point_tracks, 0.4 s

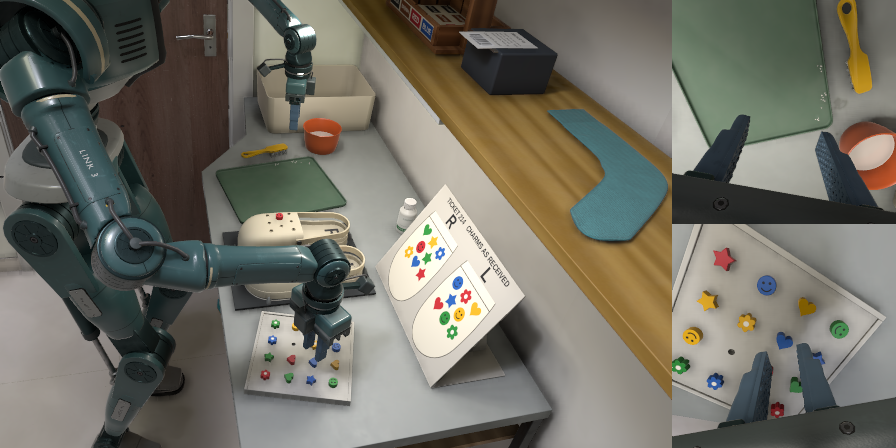R -38 225 1030, -12 78 61, 64 53 -55, 24. L -106 -271 1459, -10 78 62, 3 -62 79, 60. Base. Camera 868, 10 -79 -61
0: (320.5, 300.7, 0.956)
1: (306.5, 339.0, 1.042)
2: (321.6, 354.8, 1.017)
10: (296.7, 73.8, 1.386)
11: (295.1, 110.6, 1.491)
12: (292.5, 125.2, 1.428)
base: (0.000, 0.000, 0.000)

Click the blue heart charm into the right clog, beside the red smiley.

0: (319.4, 305.0, 0.964)
1: (306.3, 342.8, 1.050)
2: (320.7, 358.7, 1.025)
10: (296.6, 73.8, 1.386)
11: (295.0, 110.7, 1.491)
12: (292.4, 125.3, 1.428)
